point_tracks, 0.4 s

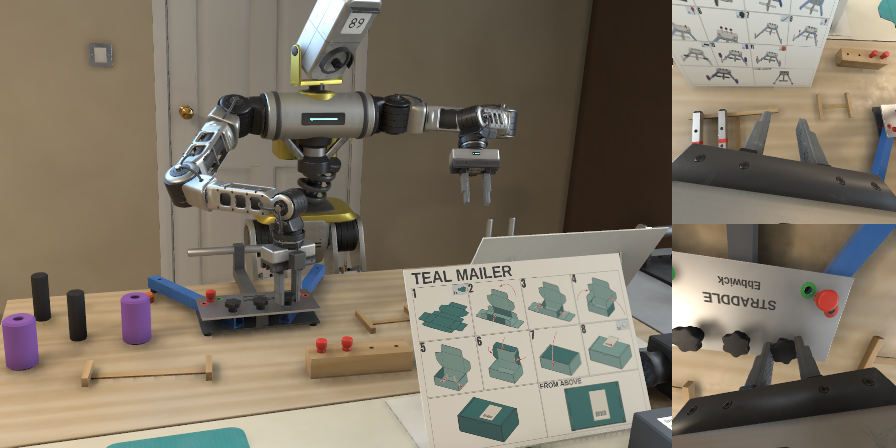R -105 159 1584, -3 96 28, 79 -14 59, 29. L 329 -57 1703, 0 94 -33, -100 -2 -5, 36. Base. Camera 670, 4 -96 -28
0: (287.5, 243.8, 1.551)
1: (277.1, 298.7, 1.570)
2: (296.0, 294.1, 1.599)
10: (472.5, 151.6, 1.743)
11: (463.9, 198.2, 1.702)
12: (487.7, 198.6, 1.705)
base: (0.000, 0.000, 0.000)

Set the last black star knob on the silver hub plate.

0: (287.9, 244.2, 1.552)
1: (282.1, 296.7, 1.584)
2: (291.6, 297.4, 1.583)
10: (472.7, 151.8, 1.743)
11: (464.1, 198.3, 1.701)
12: (487.9, 198.8, 1.704)
